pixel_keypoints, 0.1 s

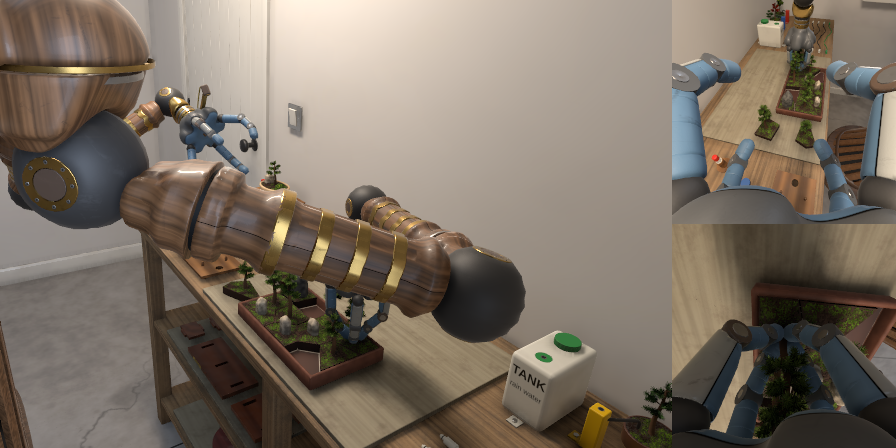R 38 227 1088, -8 92 38, -100 -9 3, 7, tips 0 -13 178, 12 0 180, 0 13 179, -13 0 180. L -269 -176 1321, 69 58 -42, -24 -37 -90, 131, tips 0 76 179, 76 0 179, 0 -75 179, -76 0 179. Base. Camera 690, 6 -92 -38

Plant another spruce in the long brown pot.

R522585500524661500509659500t500499500i501500500m500502500r498500500 L368361500381373497408418502t500500500i499500501m500500500r499500500 B500500500
